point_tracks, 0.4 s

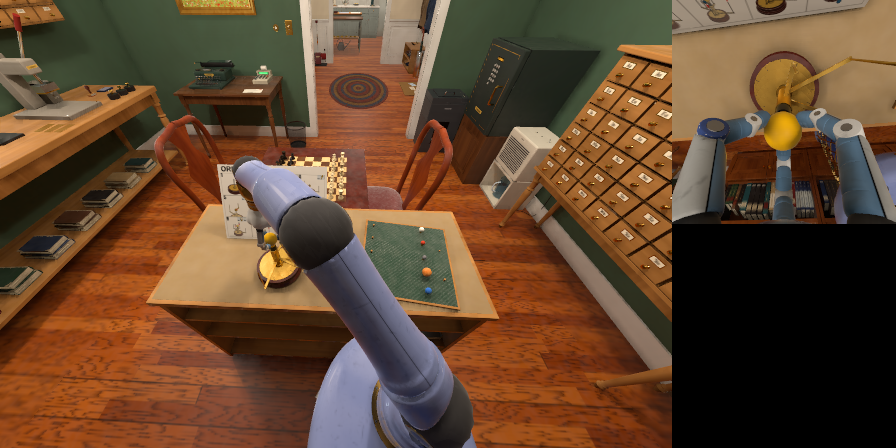R -208 48 715, -1 68 73, 78 46 -41, 34, tips 0 -26 145, 21 12 145, -23 13 145. Base. Camera 739, 0 -68 -74
0: (261.2, 210.9, 0.627)
1: (264.2, 233.8, 0.726)
2: (275.4, 242.2, 0.703)
3: (0.000, -0.026, 0.145)
4: (0.021, 0.012, 0.145)
5: (-0.023, 0.013, 0.145)
base: (0.000, 0.000, 0.000)

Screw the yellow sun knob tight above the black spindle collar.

0: (261.6, 211.3, 0.630)
1: (264.2, 233.9, 0.730)
2: (276.3, 242.8, 0.706)
3: (0.000, -0.029, 0.146)
4: (0.023, 0.013, 0.145)
5: (-0.025, 0.014, 0.146)
